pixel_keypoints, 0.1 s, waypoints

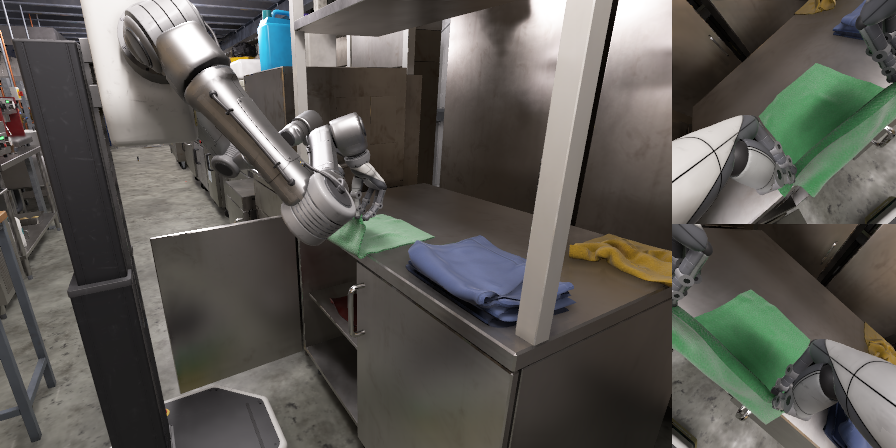R 69 -27 1036, -21 96 17, 82 7 57, 0, tips 17 42 135, 26 54 136, 6 56 136, -11 51 132. L -32 -89 1227, -24 94 22, -91 -14 -40, 0, tips 17 -44 135, 25 -51 135, 9 -54 136, -11 -51 132. Base. Camera 1280, -2 -95 -32

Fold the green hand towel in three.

R544429519530489513535491514t504536482i494479490m500488494r500500500 L508412515494462512500464512t505465481i494519491m497511494r500499500 B500500500
